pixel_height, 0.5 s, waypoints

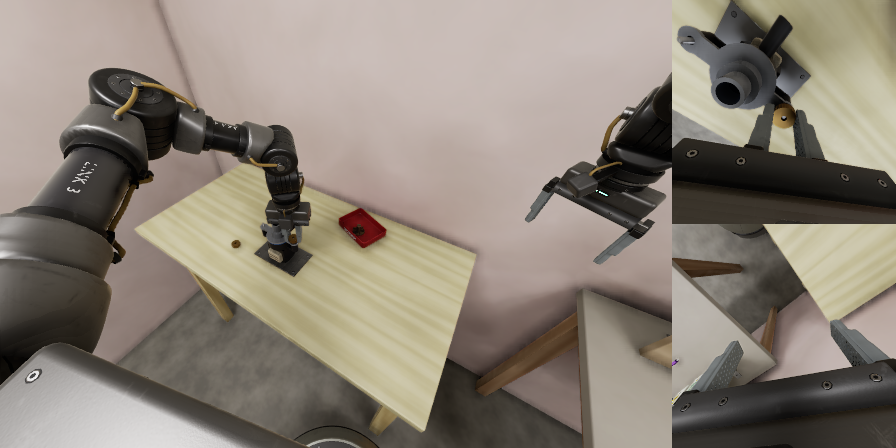R 422 344 318, 0 100 0, -54 0 84, 110. L -125 552 498, 0 100 0, 100 0 -8, 25. Base. Camera 675, 0 71 71, 100 0 0

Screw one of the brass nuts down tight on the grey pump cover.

R564234331 L292237123500645500490 B500500500
